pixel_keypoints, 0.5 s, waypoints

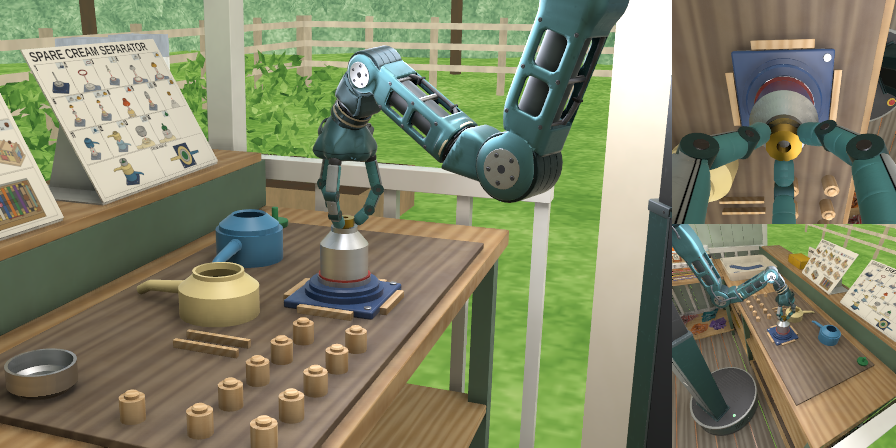R 14 -14 1370, -1 97 25, 60 21 -77, 27, tips 0 -22 153, 19 11 153, -19 11 153. Base. Camera 491, 0 -97 -26

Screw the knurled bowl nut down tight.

R507375500506483497509490503t500520489i476487485m522488485 B500500500
